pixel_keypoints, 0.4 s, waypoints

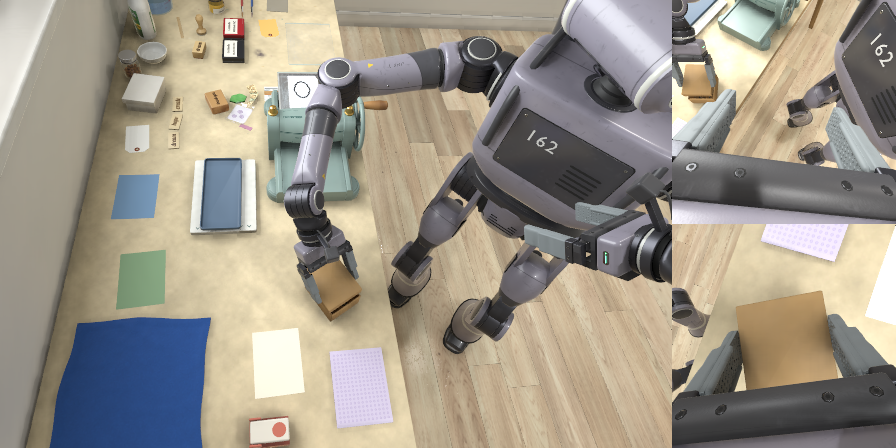R -3 127 911, 27 82 51, -81 48 -34, 86. L 332 0 637, -40 -24 89, 89 -33 31, 94. Camera 911, 10 -52 -85

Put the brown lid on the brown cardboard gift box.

R484531510518577510482615513 L803533500
